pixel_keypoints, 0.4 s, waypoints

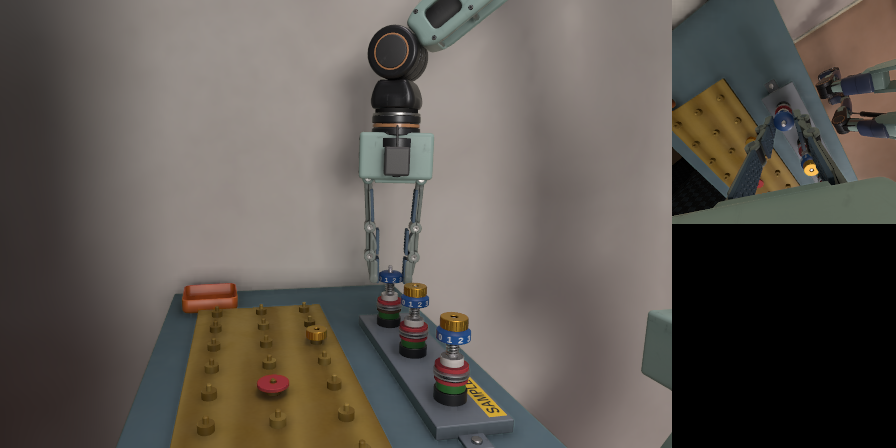R 76 59 699, -2 99 16, 100 3 -5, 32. Base. Camera 1125, 1 -99 -17

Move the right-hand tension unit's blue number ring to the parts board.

R550401500530531500564531500 B500500500
